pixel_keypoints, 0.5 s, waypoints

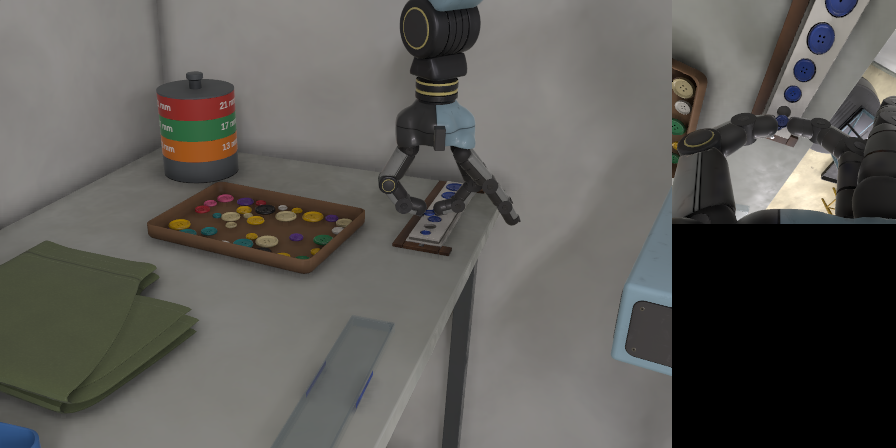R 143 -18 1099, 1 90 43, 100 -1 -2, 9, tips 0 -19 158, 30 117 164, 0 14 160, -30 116 164. Base. Camera 479, 0 -91 -42

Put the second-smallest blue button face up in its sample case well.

R597387509585499509602499509t500500500i500503497m500498499r500500500
